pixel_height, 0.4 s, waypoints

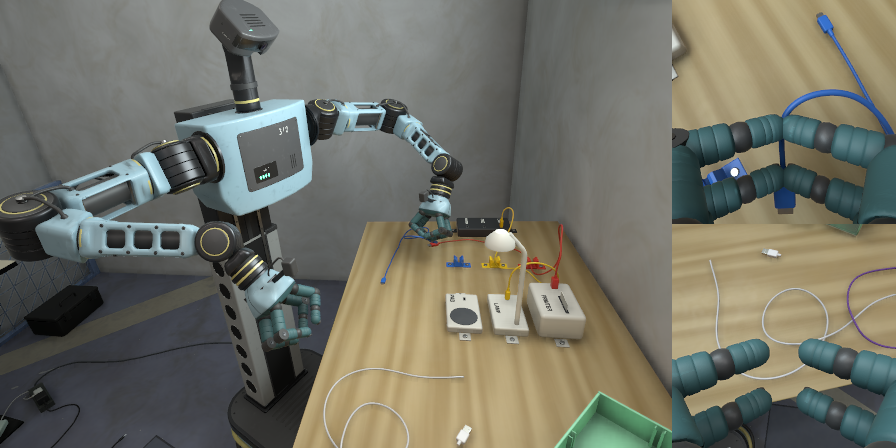R -89 446 507, 61 74 -27, -41 0 -91, 16, tips 19 -16 109, 19 16 109, -19 16 109, -19 -16 109. L 196 545 964, -37 81 -46, -71 7 70, 0, tips 19 5 110, 19 -6 110, -19 -6 109, -19 6 109. Base. Camera 617, -5 43 90, 99 11 0

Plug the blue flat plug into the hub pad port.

R310336171t500500501i500500500m500500501r500500501 L435234085483439511500t500494495i500510493m500508494r500492494 B500500500
